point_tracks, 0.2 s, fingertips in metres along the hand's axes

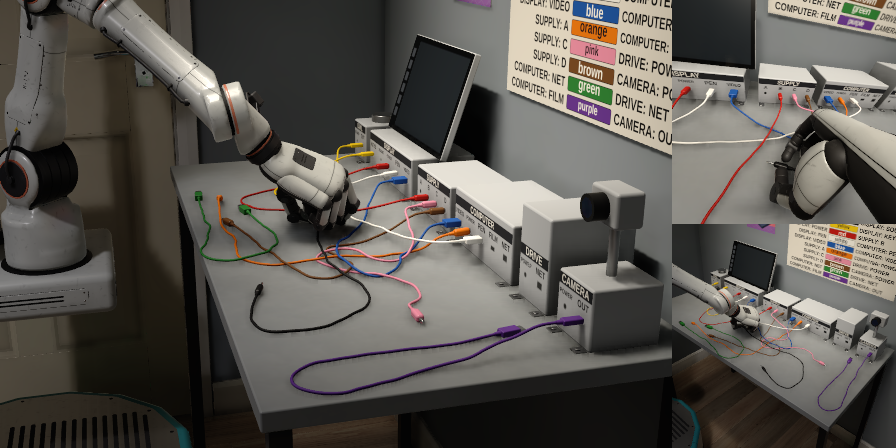R -26 2 1704, 6 74 67, 99 6 -16, 4, tips 26 48 155, 25 82 157, 10 64 88, -14 62 79, -32 60 72. Base. Camera 1327, -1 -95 -31
0: (315.5, 172.4, 1.624)
1: (313.9, 223.7, 1.706)
2: (327.0, 224.5, 1.702)
3 thumb: (0.026, 0.048, 0.155)
4 index: (0.025, 0.082, 0.157)
5 middle: (0.010, 0.064, 0.088)
6 ring: (-0.014, 0.062, 0.079)
7 little: (-0.032, 0.060, 0.072)
base: (0.000, 0.000, 0.000)

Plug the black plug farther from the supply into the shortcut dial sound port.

0: (315.5, 172.4, 1.624)
1: (313.1, 223.7, 1.706)
2: (327.8, 224.6, 1.702)
3 thumb: (0.025, 0.047, 0.155)
4 index: (0.025, 0.087, 0.157)
5 middle: (0.010, 0.061, 0.099)
6 ring: (-0.014, 0.058, 0.089)
7 little: (-0.031, 0.058, 0.077)
